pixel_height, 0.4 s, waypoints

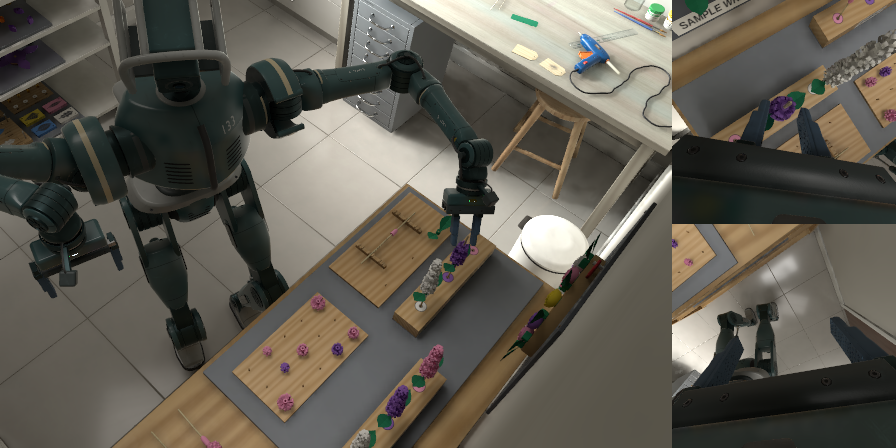R -374 984 553, 0 100 0, -86 0 -52, 110. L 393 1153 786, 2 85 -53, -100 0 -5, 36. Base. Camera 1369, 7 82 58, 100 -8 0

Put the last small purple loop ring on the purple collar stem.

R084276385 L452224246500500499500 B500500500
